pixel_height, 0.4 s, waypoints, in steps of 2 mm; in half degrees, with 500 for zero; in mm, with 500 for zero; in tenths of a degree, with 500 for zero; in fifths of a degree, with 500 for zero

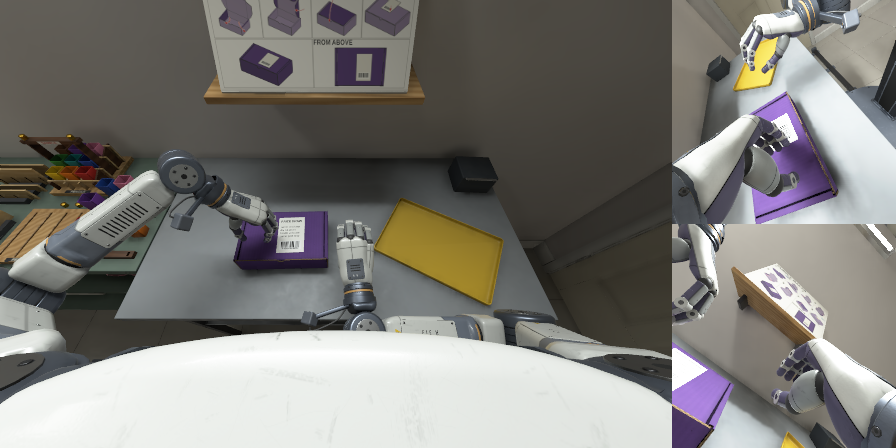R 22 477 274, -2 52 85, -9 -85 52, 20, tips 15 29 125, 21 64 126, 4 64 125, -12 65 121, -27 67 109. L -208 502 283, -13 99 -10, -98 -14 -10, 41, tips 15 -19 125, 21 -74 126, 4 -74 125, -12 -74 121, -28 -77 109. Base. Head 0 57. Camera 1427, 0 84 54, 100 0 0

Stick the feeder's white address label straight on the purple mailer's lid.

R358220485500500500501t500499500i500500500m500500500r500499500l499499500 L217228474500500500501t500500500i500500500m500500500r500500500l500500500 B500500500
